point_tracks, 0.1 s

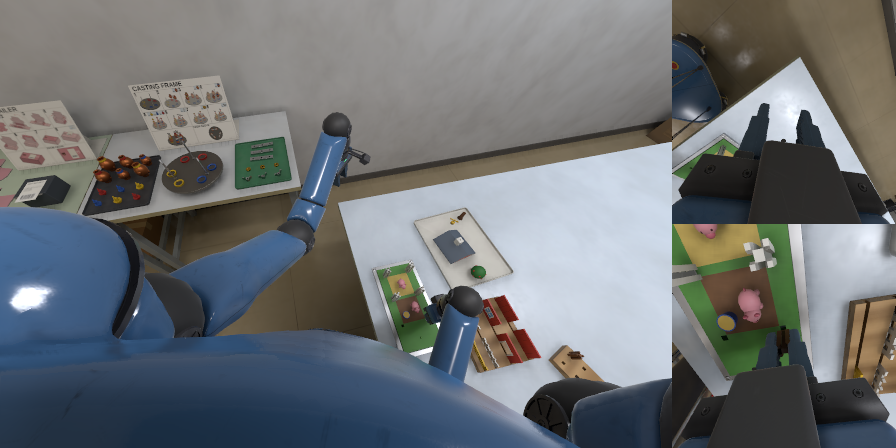R 318 308 743, 0 53 85, 97 -20 12, 15. L 13 -166 808, 5 43 90, 53 -78 34, 36. Base. Camera 850, 0 -53 -85
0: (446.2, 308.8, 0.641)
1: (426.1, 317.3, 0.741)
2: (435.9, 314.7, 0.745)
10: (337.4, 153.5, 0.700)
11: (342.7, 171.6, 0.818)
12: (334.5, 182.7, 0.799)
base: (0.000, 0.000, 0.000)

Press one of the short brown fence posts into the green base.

0: (445.7, 309.0, 0.642)
1: (427.6, 316.9, 0.743)
2: (433.2, 315.4, 0.745)
10: (337.6, 153.5, 0.700)
11: (342.8, 171.6, 0.818)
12: (334.6, 182.6, 0.799)
